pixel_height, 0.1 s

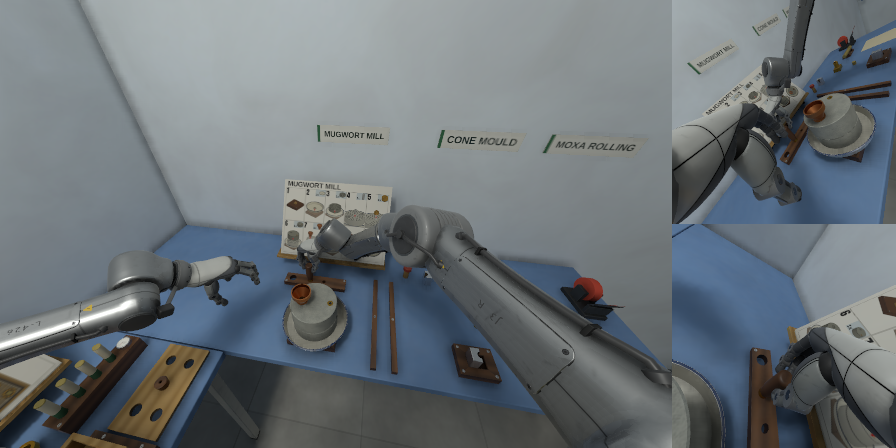R -99 626 584, 0 100 0, -77 0 63, 24, tips 15 31 134, 26 71 135, 7 71 135, -10 43 71. L -260 506 386, 19 97 17, -71 25 -65, 76, tips 11 -5 134, 26 -97 135, 7 -96 136, -11 -44 71. Base. Camera 717, 0 59 81, 100 0 0

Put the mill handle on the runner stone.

R308266090500500500501t500498500i500499500m501500500r500500500 L239289211t500499500i500500500m500500500r500500500 B500500500
